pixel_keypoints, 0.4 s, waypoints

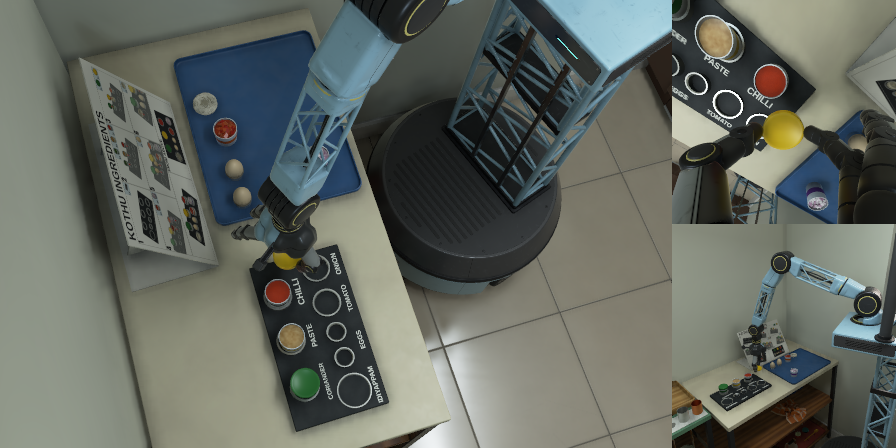R -101 59 1667, -7 38 92, -80 -57 17, 54, tips 0 -41 176, 30 105 171, 0 37 178, -30 105 171. Camera 1702, 6 -36 -93

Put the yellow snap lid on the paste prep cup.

R459599476470636479444618475t500503500i500500500m500495499r500500500
